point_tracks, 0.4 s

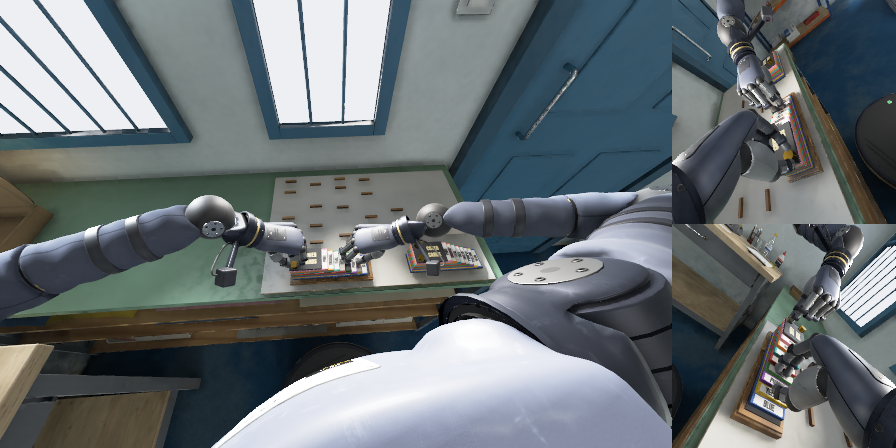R 47 97 587, -34 55 76, -94 -15 -31, 16, tips 15 32 124, 24 62 125, 6 62 125, -10 40 66, -21 39 59. L -102 94 537, 0 57 82, -98 18 -12, 3, tips 13 -34 126, 18 -60 126, 7 -44 69, -10 -41 63, -21 -40 57. Base. Head -23 55. Camera 598, 0 -58 -82
0: (374.9, 236.8, 0.496)
1: (359.2, 260.6, 0.593)
2: (346.8, 259.3, 0.581)
3: (0.015, 0.032, 0.124)
4: (0.024, 0.062, 0.125)
5: (0.006, 0.062, 0.125)
6: (-0.010, 0.040, 0.066)
7: (-0.021, 0.039, 0.059)
10: (282.7, 235.9, 0.438)
11: (287.6, 263.1, 0.536)
12: (297.3, 261.2, 0.538)
13: (0.013, -0.034, 0.126)
14: (0.018, -0.060, 0.126)
15: (0.007, -0.044, 0.069)
16: (-0.010, -0.041, 0.063)
17: (-0.021, -0.040, 0.057)
base: (0.000, 0.000, 0.000)
head: (-0.399, 0.958)

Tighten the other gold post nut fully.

0: (374.3, 237.4, 0.499)
1: (359.5, 261.2, 0.596)
2: (346.4, 259.9, 0.585)
3: (0.015, 0.031, 0.125)
5: (0.006, 0.065, 0.128)
10: (282.8, 235.8, 0.440)
11: (288.3, 262.8, 0.537)
12: (296.7, 261.2, 0.540)
13: (0.001, -0.036, 0.125)
14: (0.030, -0.057, 0.125)
16: (-0.010, -0.041, 0.062)
